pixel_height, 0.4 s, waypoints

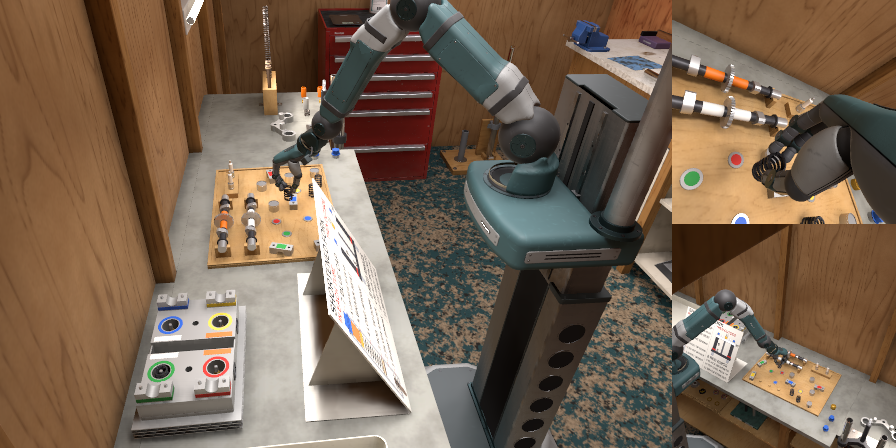R -119 717 1181, 0 100 1, -88 0 48, 18, tips 15 29 124, 24 62 126, 6 63 125. Base. Camera 846, 1 58 81, 100 -2 0

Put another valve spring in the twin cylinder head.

R258191173499478500486t501512497i499493498m500496498 B500500501
